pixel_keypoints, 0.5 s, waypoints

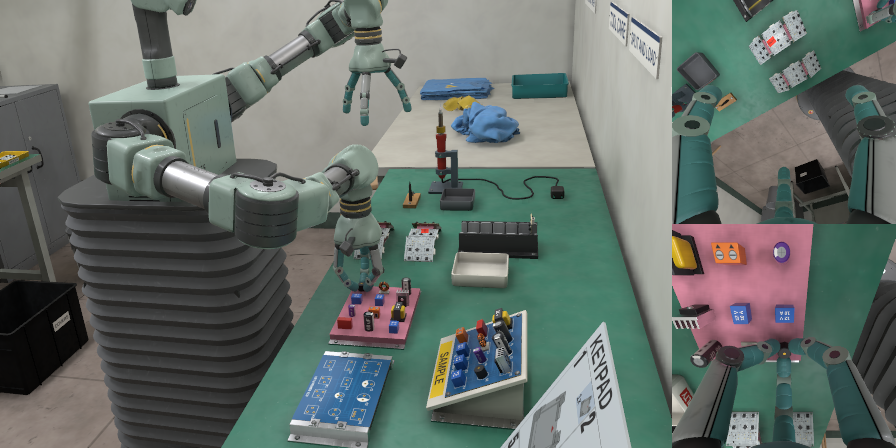R 51 117 1331, 9 92 37, -71 -21 67, 13, tips 0 -14 147, 13 7 147, -13 7 147. L 83 -254 1508, 8 93 37, -26 37 -89, 142, tips 0 82 147, 71 -41 147, -71 -41 147. Base. Camera 637, -8 -93 -37

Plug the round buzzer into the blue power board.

R515495447524585452516581446t500502499i497499499m502499498 L532250500 B500500500
